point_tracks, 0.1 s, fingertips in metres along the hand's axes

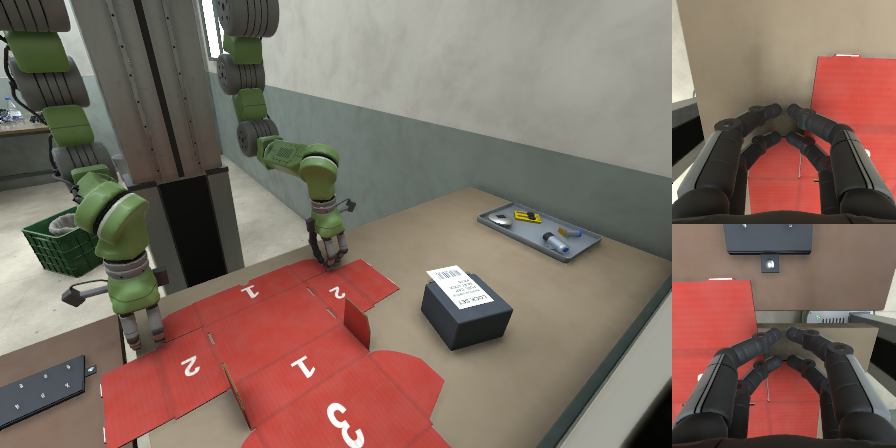R -354 208 577, -8 89 45, -59 -41 70, 5, tips 18 -10 147, 18 10 147, -18 10 147, -18 -10 147. L -17 87 793, 7 84 54, 59 40 -70, 5, tips 18 10 147, 18 -10 147, -18 -11 146, -18 11 146. Base. Camera 488, 1 -87 -50
0: (131.6, 282.5, 0.523)
1: (146.3, 338.6, 0.568)
2: (144.1, 329.9, 0.585)
3 thumb: (0.018, -0.010, 0.147)
4 index: (0.018, 0.010, 0.147)
5 middle: (-0.018, 0.010, 0.147)
6 ring: (-0.018, -0.010, 0.147)
10: (324.2, 217.4, 0.728)
11: (331.2, 259.4, 0.784)
12: (325.6, 254.7, 0.801)
13 thumb: (0.018, 0.010, 0.147)
14 index: (0.018, -0.010, 0.147)
15 middle: (-0.018, -0.011, 0.146)
16 ring: (-0.018, 0.011, 0.146)
base: (0.000, 0.000, 0.000)

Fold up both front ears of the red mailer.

0: (131.6, 276.5, 0.518)
1: (147.6, 333.0, 0.565)
2: (145.4, 324.4, 0.582)
3 thumb: (0.018, -0.011, 0.147)
4 index: (0.018, 0.011, 0.146)
5 middle: (-0.018, 0.011, 0.147)
10: (322.8, 213.0, 0.719)
11: (329.5, 256.1, 0.775)
12: (323.7, 251.4, 0.793)
13 thumb: (0.018, 0.011, 0.146)
15 middle: (-0.018, -0.011, 0.147)
16 ring: (-0.018, 0.011, 0.147)
